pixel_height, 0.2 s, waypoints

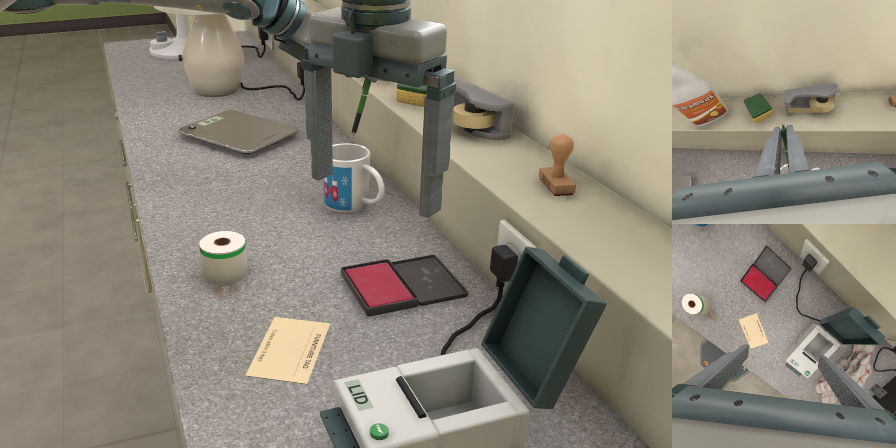R 34 315 690, 0 100 0, 76 0 -64, 128. L 51 341 1187, 72 58 38, 46 0 -89, 11. Camera 575, -1 46 89, 100 1 0

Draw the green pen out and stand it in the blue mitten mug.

R373183260 L369073229500500500497
